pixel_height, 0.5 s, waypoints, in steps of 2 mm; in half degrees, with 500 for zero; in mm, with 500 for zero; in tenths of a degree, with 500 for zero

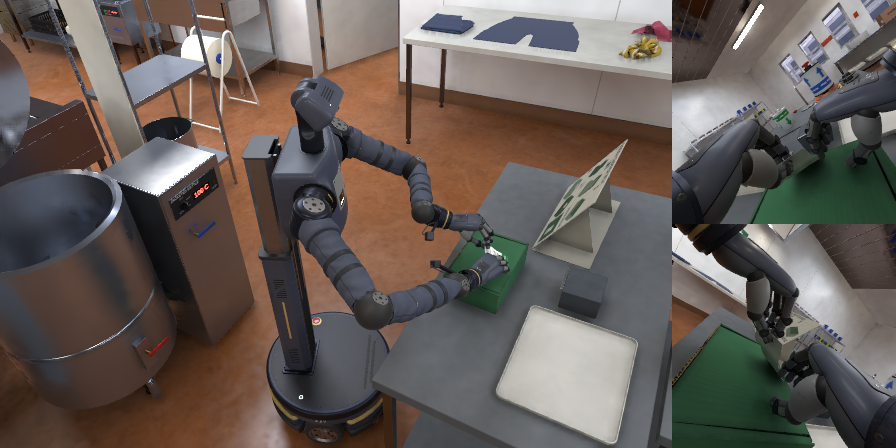R 382 1174 1153, 40 82 41, 65 -57 51, 30, tips 15 25 124, 21 70 125, 4 70 125, -12 70 122, -28 72 109. L 378 1126 1223, 56 81 -14, -79 58 19, 0, tips 15 -41 124, 20 -52 125, 4 -52 125, -12 -46 120, -27 -50 109. Base. Camera 2104, -5 63 77, 100 8 0

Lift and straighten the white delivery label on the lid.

R491266478497511504544t499470499i500510500m500509500r500510500l500510500 L486237503496506489500t501487495i500509496m501506497r500499501l500500500 B500500500
